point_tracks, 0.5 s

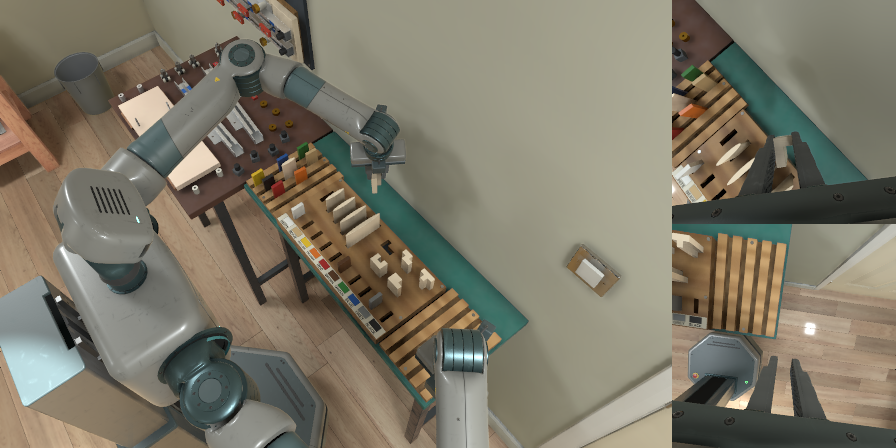R 206 334 998, 6 53 84, 59 66 -46, 21. L 107 -133 1354, 5 25 97, 100 -6 -4, 25. Base. Camera 1200, -6 -53 -84
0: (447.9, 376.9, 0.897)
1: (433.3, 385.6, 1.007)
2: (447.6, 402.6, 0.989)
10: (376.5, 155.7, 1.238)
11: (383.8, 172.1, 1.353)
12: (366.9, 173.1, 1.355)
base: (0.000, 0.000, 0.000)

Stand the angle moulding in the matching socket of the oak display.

0: (448.0, 376.6, 0.897)
1: (433.3, 385.3, 1.007)
2: (447.6, 402.3, 0.989)
10: (392.3, 184.8, 1.172)
11: (386.4, 199.9, 1.289)
12: (379.6, 203.2, 1.284)
